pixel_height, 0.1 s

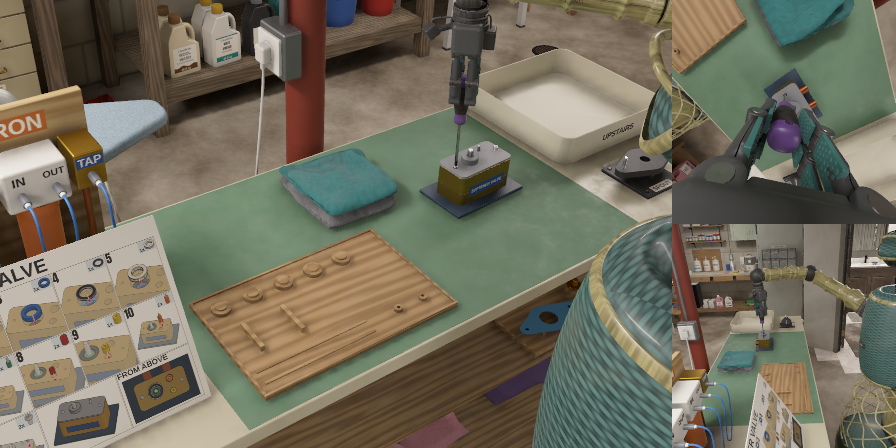R 264 783 1473, 4 100 -1, 22 0 97, 31. Base. Camera 1043, 2 60 80, 100 -3 0

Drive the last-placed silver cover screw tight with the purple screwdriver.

R463093251500555500491 B500500500
